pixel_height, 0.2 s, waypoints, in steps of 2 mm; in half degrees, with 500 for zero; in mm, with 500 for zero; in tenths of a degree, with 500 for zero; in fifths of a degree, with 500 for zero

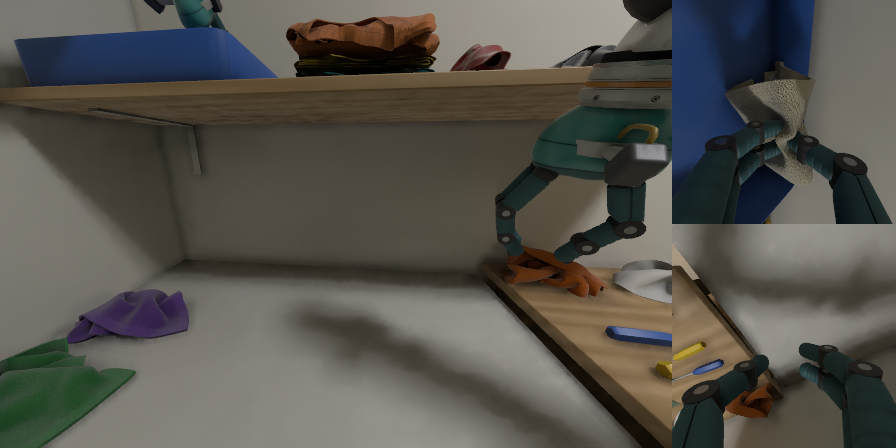R 242 102 246, 3 96 26, -88 -10 46, 31, tips 0 -24 145, 12 23 146, -12 23 146. L -237 -180 568, 4 62 78, 8 -78 62, 1, tips 0 10 145, 12 -8 145, -12 -8 146. Base. Head 3 17. Camera 1085, 0 30 96, 100 0 0

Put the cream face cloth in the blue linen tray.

R539244492500500500499t500500500i500500500 L223075622491500500499t500468479i500524486m500524487 B500500500 E501500
